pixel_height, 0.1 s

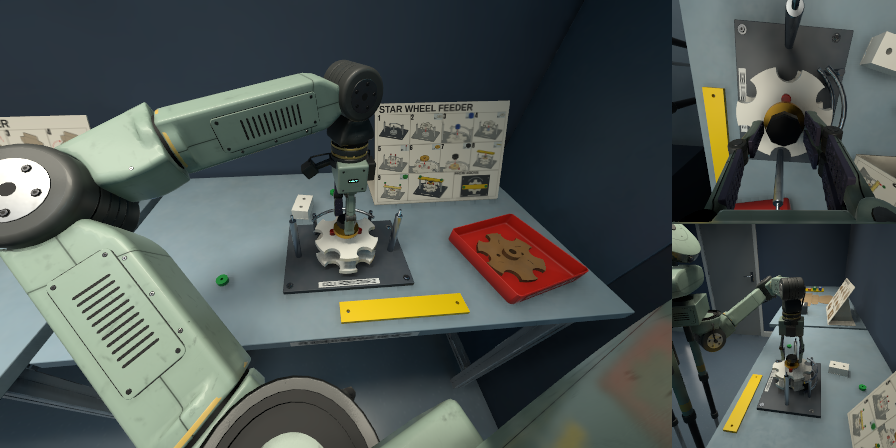R 23 329 368, 0 100 0, -15 0 99, 51. Base. Head -25 43. Camera 463, 0 69 73, 100 0 0

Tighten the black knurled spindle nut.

R346217134500500500500
